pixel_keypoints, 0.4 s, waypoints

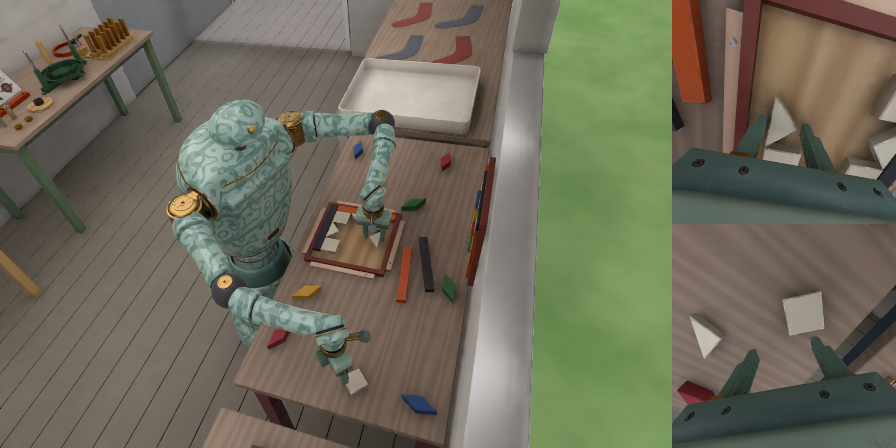R 4 394 1247, 8 68 73, 46 62 -63, 72. L 133 43 1585, 9 67 74, -95 -17 27, 47. Base. Camera 1242, -9 -67 -74

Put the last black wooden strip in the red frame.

R496682500 L537476488529510488547515488 B500500500
